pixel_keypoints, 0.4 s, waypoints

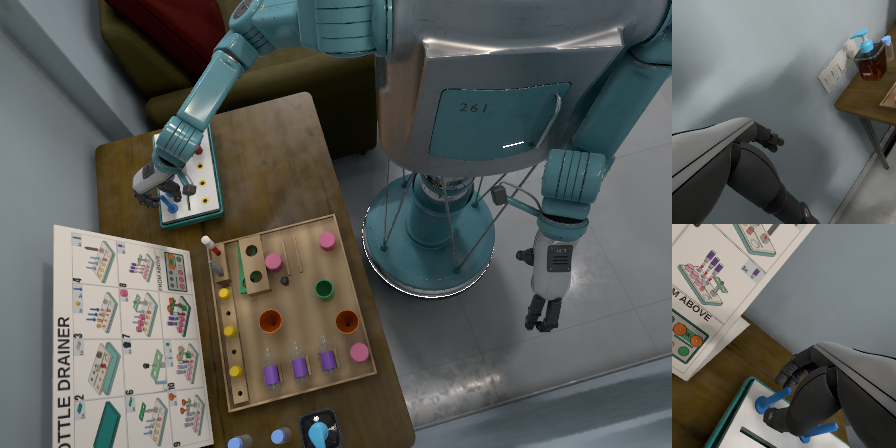R -392 -56 1022, 4 40 92, -99 14 -1, 33, tips 15 23 124, 24 71 125, 6 71 125. L 318 108 737, 7 39 92, -1 -92 39, 96, tips 15 12 123, 21 -106 124, 4 -106 125. Base. Camera 1717, -7 -39 -92

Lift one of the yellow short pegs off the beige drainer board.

R299429409339466421312477417t500499500i500501500m500501500 L717563500 B500500500
